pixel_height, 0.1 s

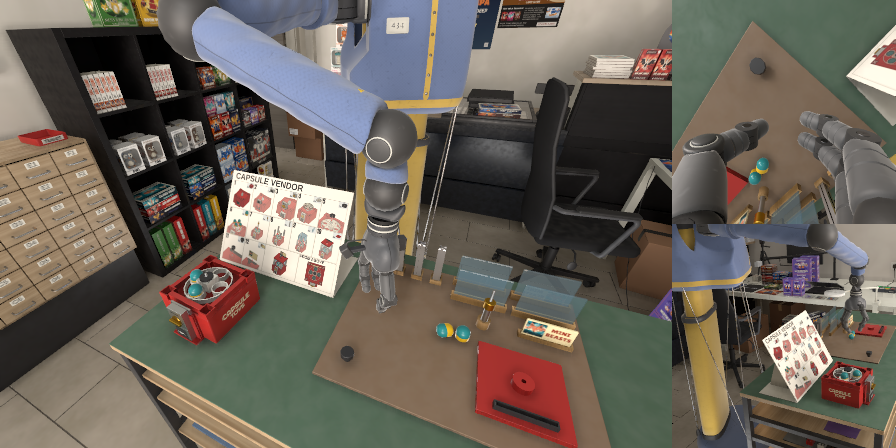R 81 509 489, -1 100 2, -21 -2 98, 39, tips 0 -32 176, 15 30 178, -15 30 178. Base. Camera 650, -1 55 84, 100 2 0

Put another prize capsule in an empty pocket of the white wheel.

R403297134499522499501t500500500i500500500m500499500 B500500500
